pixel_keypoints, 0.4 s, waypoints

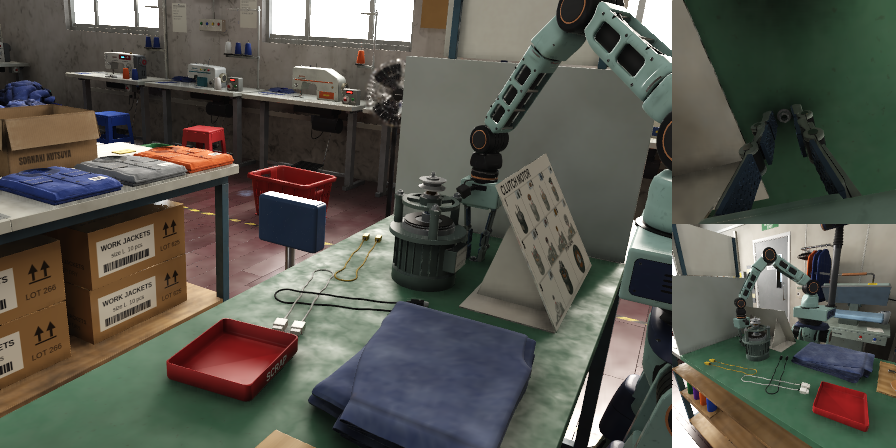R 343 67 1463, -5 95 31, -85 -20 48, 23. Base. Camera 520, 5 -95 -31

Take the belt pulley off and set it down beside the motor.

R644444491 B500500500
